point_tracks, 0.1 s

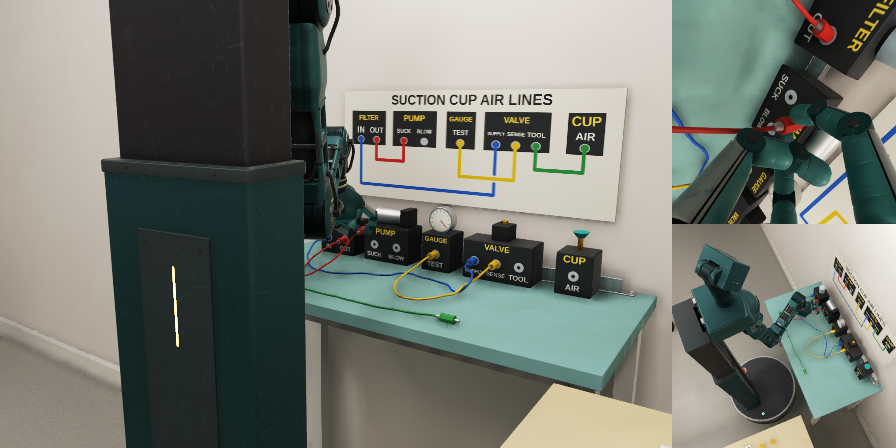R 54 17 1376, 41 54 74, 43 -83 37, 24, tips 0 30 107, 14 8 151, -14 8 151. Base. Camera 376, 0 -98 -20
0: (337.4, 200.8, 1.288)
1: (354.9, 238.8, 1.368)
2: (362.9, 222.7, 1.384)
3: (0.000, 0.030, 0.107)
4: (0.014, 0.008, 0.151)
5: (-0.014, 0.008, 0.151)
base: (0.000, 0.000, 0.000)

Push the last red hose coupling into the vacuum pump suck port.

0: (337.3, 200.7, 1.288)
1: (356.2, 235.9, 1.371)
2: (361.5, 225.3, 1.381)
3: (0.000, 0.029, 0.106)
4: (0.004, 0.002, 0.148)
5: (-0.004, 0.002, 0.147)
